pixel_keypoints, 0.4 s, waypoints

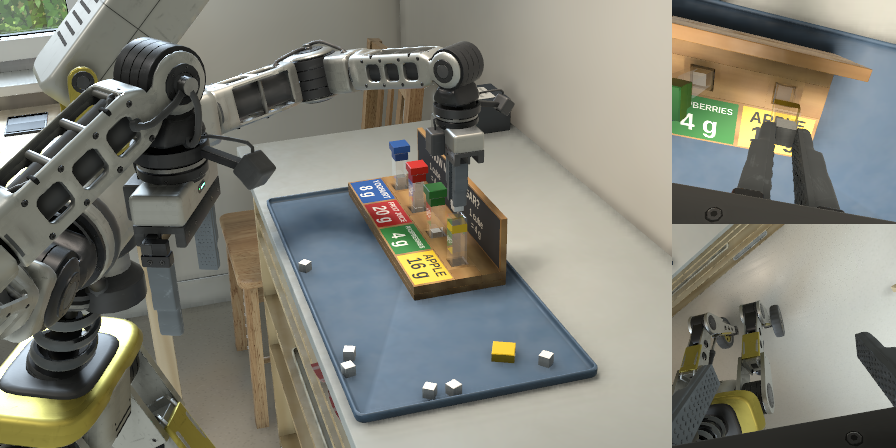R -138 61 898, 6 89 45, -16 45 -88, 110. L 188 -45 1467, 6 89 44, 22 42 -88, 15. Base. Camera 1624, -6 -89 -45

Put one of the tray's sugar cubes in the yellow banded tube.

R339422500 L619352501622466502615454499 B500500500
